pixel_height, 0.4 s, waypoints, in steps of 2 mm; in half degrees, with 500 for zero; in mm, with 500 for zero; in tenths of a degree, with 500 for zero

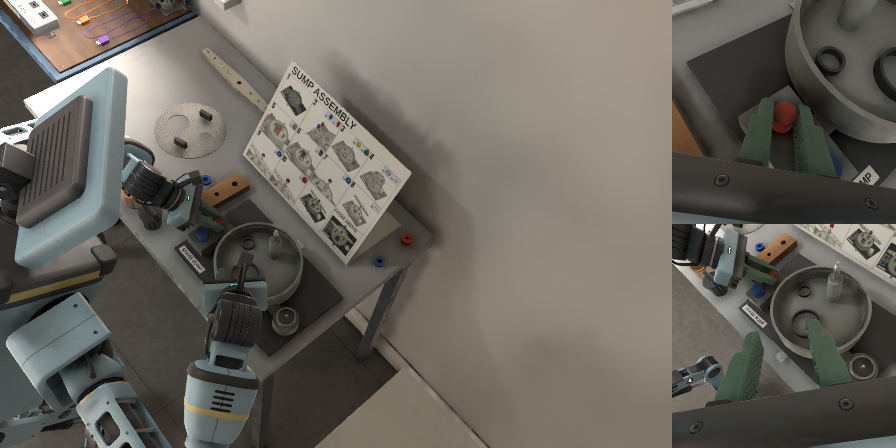R -62 1154 593, -9 64 76, 99 -1 12, 38. L -122 1369 841, 76 65 -5, -7 1 -100, 18. Base. Camera 2271, 10 84 53, 99 -12 0

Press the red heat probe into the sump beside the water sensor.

R233273559 L217221452500500501515 B500500500
